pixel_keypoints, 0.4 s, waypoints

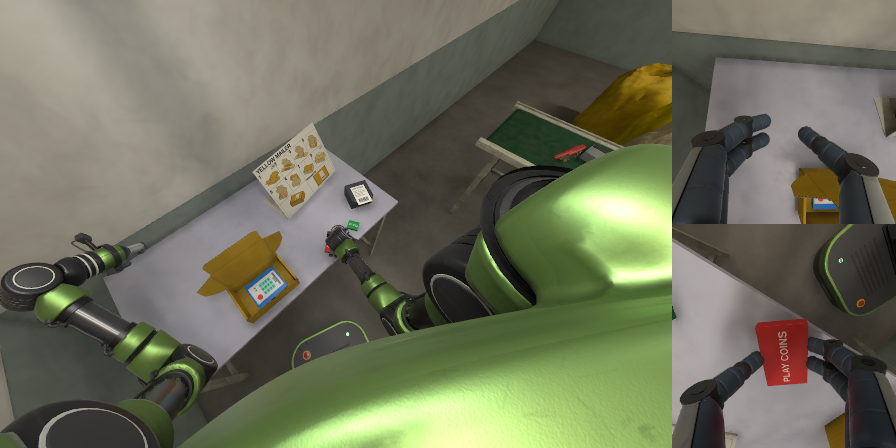R -7 108 1040, -12 49 87, -15 85 -50, 44, tips 0 -30 145, 12 31 147, -12 31 146. L -616 98 676, -31 7 95, 76 -59 28, 30, tips 0 24 146, 12 -23 146, -12 -23 146. Base. Camera 1006, 0 -50 -87

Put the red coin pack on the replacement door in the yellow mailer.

R463517403466532406460545408t500520493i500481495m500482495 L270552501303540499289554503t500500500i500499500m500500500 B500500500
